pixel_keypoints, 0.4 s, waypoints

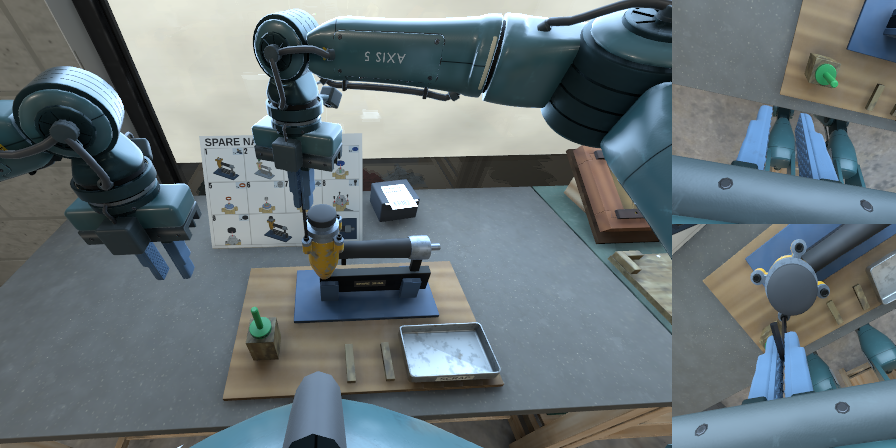R -51 -39 450, 0 74 67, 95 20 -22, 4. L -219 59 383, 1 73 68, 100 -4 4, 24. Base. Head -3 42. Camera 592, 0 -74 -67

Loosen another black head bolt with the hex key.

R460351498465457508469467490 L293459498 B499500500
